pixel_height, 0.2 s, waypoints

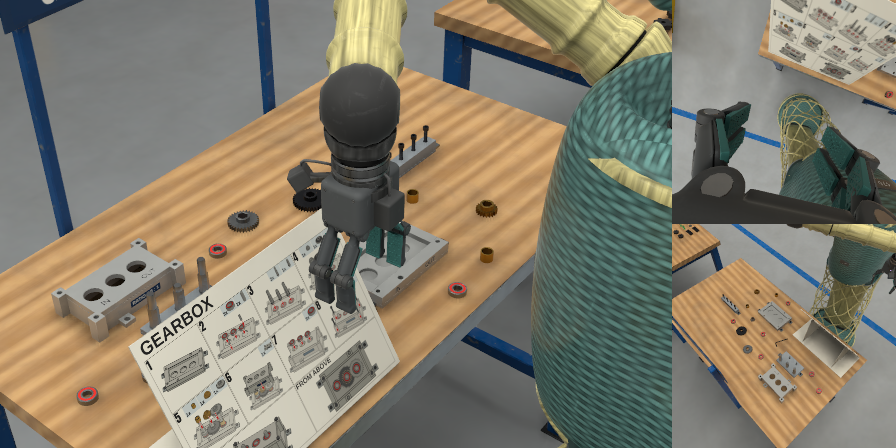R 12 781 934, 0 100 0, 59 0 81, 90. Base. Camera 1242, -1 60 80, 100 2 0

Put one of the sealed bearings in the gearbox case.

R372260412500529499468 B500500500
